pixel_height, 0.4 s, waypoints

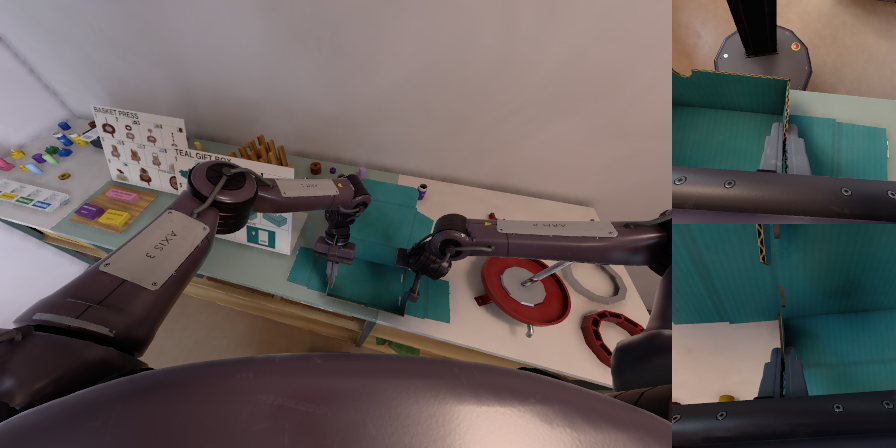R 224 625 306, 11 90 43, -97 0 25, 2. L -15 641 261, -13 86 -50, -97 0 24, 2. Base. Head 0 54. Camera 700, 0 81 58, 100 0 0

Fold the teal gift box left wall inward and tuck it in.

R408263071509499498498 L332275035507499499498 B500500500 E499500
